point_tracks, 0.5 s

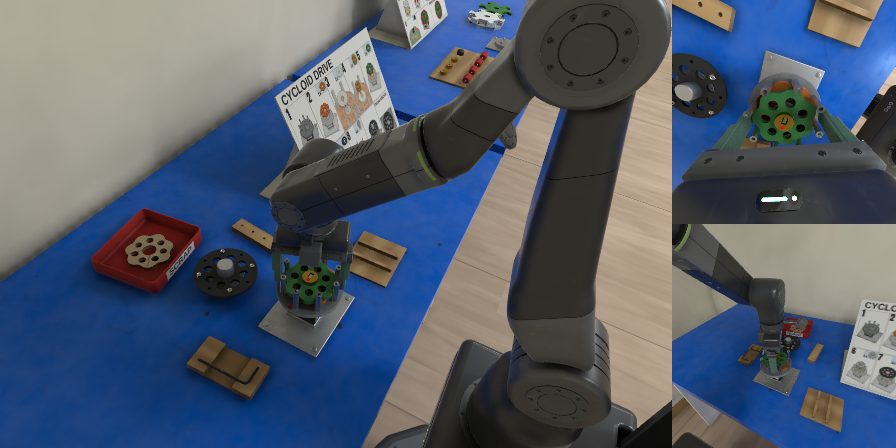R -43 89 815, -9 72 69, 99 13 -1, 98. Base. Camera 736, 9 -72 -69
0: (313.3, 225.4, 0.732)
1: (274.8, 271.4, 0.815)
2: (343.8, 280.4, 0.815)
base: (0.000, 0.000, 0.000)

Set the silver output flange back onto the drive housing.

0: (312.4, 204.3, 0.704)
1: (284.7, 255.8, 0.787)
2: (331.9, 261.9, 0.787)
